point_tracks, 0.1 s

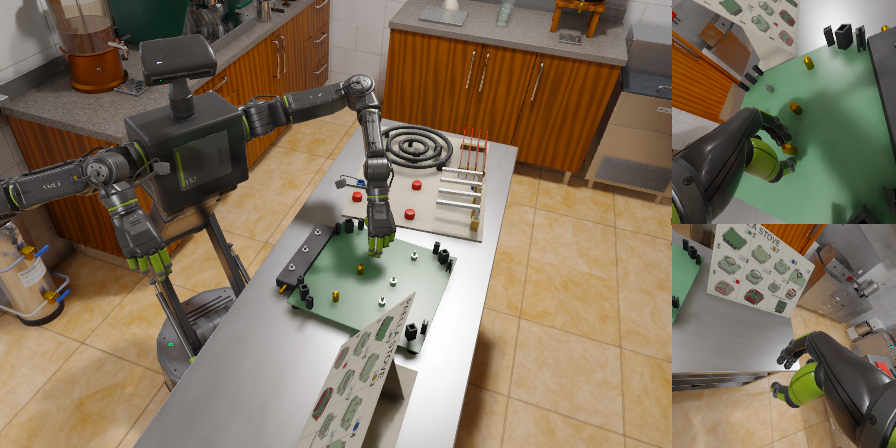R -375 91 1075, -3 75 66, 63 52 -57, 28, tips 16 25 124, 24 69 125, 7 69 125, -10 41 66, -22 39 60. L 103 68 1452, -3 75 66, -12 -66 74, 25, tips 15 -27 124, 24 -67 125, 7 -67 125, -10 -40 66, -21 -39 59. Base. Camera 1948, 3 -76 -65
0: (143.9, 223.3, 0.996)
1: (151.3, 260.1, 1.088)
2: (161.2, 273.2, 1.061)
3: (0.016, 0.025, 0.124)
4: (0.024, 0.069, 0.125)
5: (0.007, 0.069, 0.125)
6: (-0.010, 0.041, 0.066)
7: (-0.022, 0.039, 0.060)
10: (375.0, 214.8, 1.373)
11: (370.1, 241.5, 1.469)
12: (372.9, 252.6, 1.436)
13: (0.015, -0.027, 0.124)
14: (0.024, -0.067, 0.125)
15: (0.007, -0.067, 0.125)
16: (-0.010, -0.040, 0.066)
17: (-0.021, -0.039, 0.059)
base: (0.000, 0.000, 0.000)

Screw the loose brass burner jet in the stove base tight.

0: (143.9, 223.2, 0.996)
1: (151.3, 260.0, 1.088)
2: (161.2, 273.1, 1.061)
5: (0.006, 0.069, 0.125)
7: (-0.021, 0.039, 0.060)
10: (374.6, 214.9, 1.372)
11: (367.6, 242.1, 1.467)
12: (374.7, 252.4, 1.436)
15: (0.006, -0.067, 0.125)
16: (-0.010, -0.040, 0.065)
